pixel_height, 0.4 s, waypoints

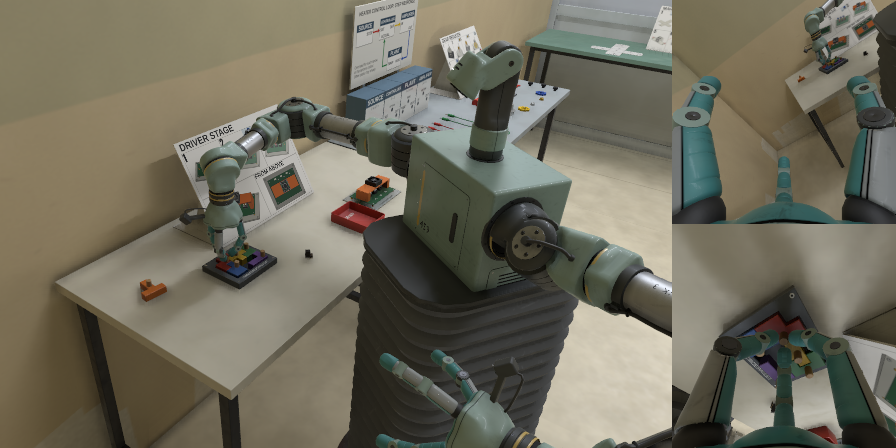R -245 798 1178, -1 100 -1, 11 1 99, 14, tips 0 -16 146, 13 8 146, -13 8 146. L 121 581 546, -73 7 68, 68 1 73, 142, tips 0 82 147, 71 -41 147, -71 -41 147. Base. Camera 849, 2 51 86, 100 -4 0

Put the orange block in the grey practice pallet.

R202247082499501500515t500493500i507503500m494503500 L405387267500500500500 B500500500
